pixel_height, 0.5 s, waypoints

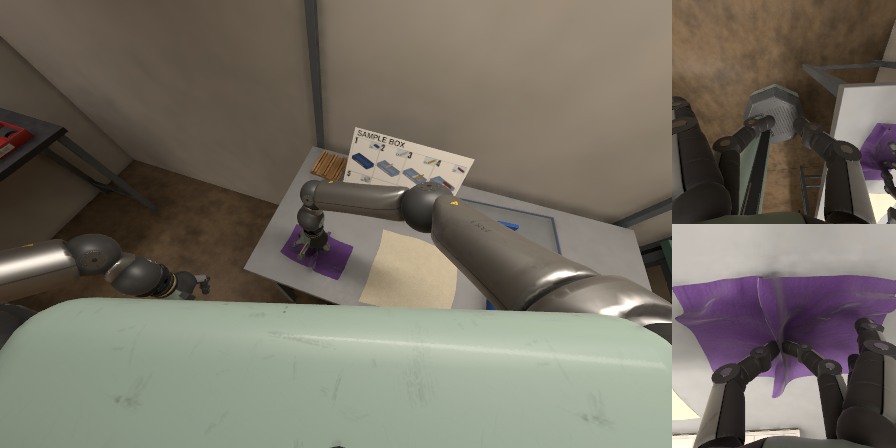R -69 789 321, 0 100 0, -92 0 40, 0, tips 0 -13 144, 23 84 142, 0 4 145, -23 85 142. L -394 680 125, 1 100 1, 45 -1 89, 20, tips 0 20 145, 23 -101 130, 0 -18 147, -23 -102 129. Base. Camera 824, 0 88 47, 100 0 0

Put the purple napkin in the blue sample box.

R314236138500500500500t500520490i500495503m500473483r500494503 L199296144500500500501t500500500i500499499m500500500r500500500 B500500500
